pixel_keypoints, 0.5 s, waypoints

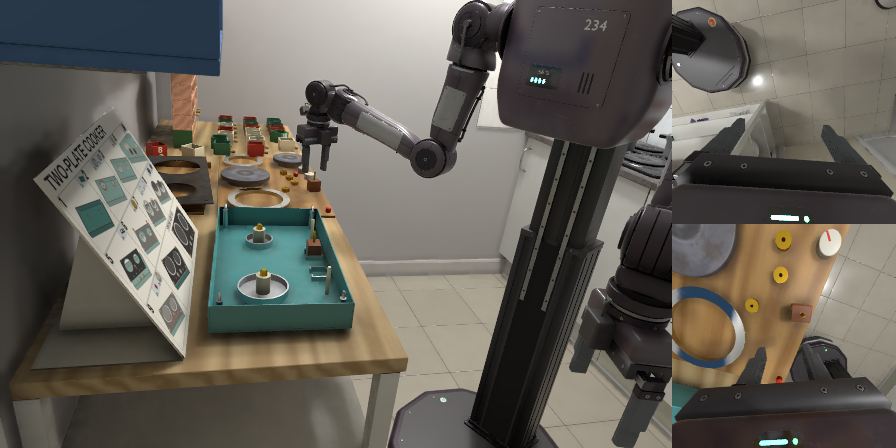R -62 -163 1362, -10 91 39, 81 -16 56, 51. L 322 210 579, -9 91 40, -5 40 -92, 110. Base. Camera 496, 10 -91 -40

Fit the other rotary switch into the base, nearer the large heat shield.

R482347538467408541490406533 L794633501787819500738703500 B500500500
